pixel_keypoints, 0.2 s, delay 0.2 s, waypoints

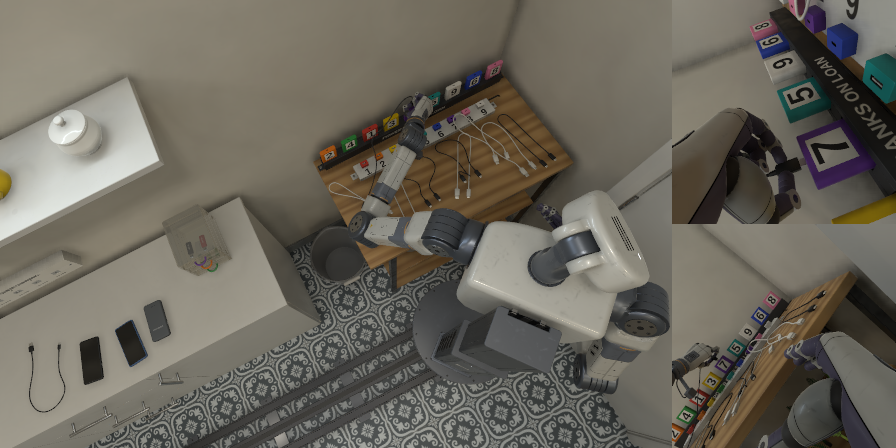R 666 -6 1413, -91 -34 22, 39 -89 23, 96, tips 15 -12 123, 21 106 124, 4 106 125, -13 107 122, -28 104 102. L 266 -434 1505, -38 -64 67, -87 49 -3, 2, tips 19 -34 106, 19 -58 108, 6 -45 65, -10 -43 57, -21 -41 52. Base. Camera 2256, -13 -31 -94

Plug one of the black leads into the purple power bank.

R736515499693519500703473499r500500500 L591340502572318502575315502t500497499i501504498m500500500r500501500l501501500 B501500500
